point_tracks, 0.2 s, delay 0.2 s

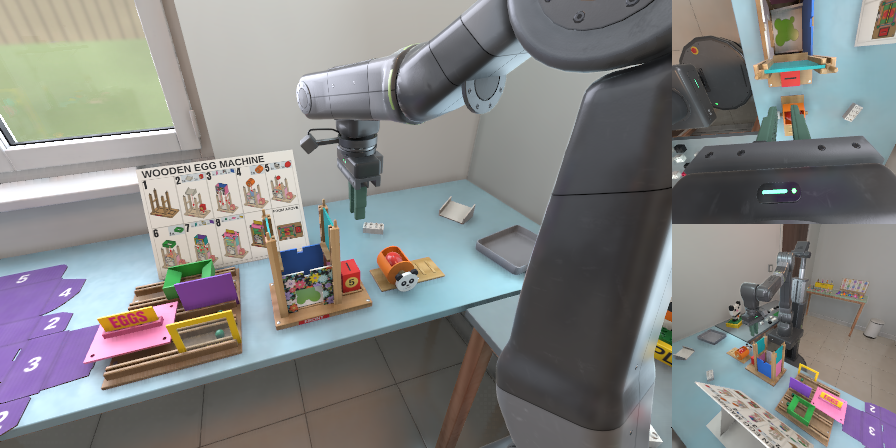R 43 -29 611, 4 84 54, -28 -51 81, 19. Base. Camera 1303, -3 -84 -54
0: (356.5, 151.0, 0.546)
1: (359.6, 213.5, 0.596)
2: (353.1, 204.3, 0.627)
base: (0.000, 0.000, 0.000)

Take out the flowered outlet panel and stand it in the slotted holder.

0: (310.1, 136.6, 0.492)
1: (317.8, 206.7, 0.541)
2: (313.0, 197.1, 0.572)
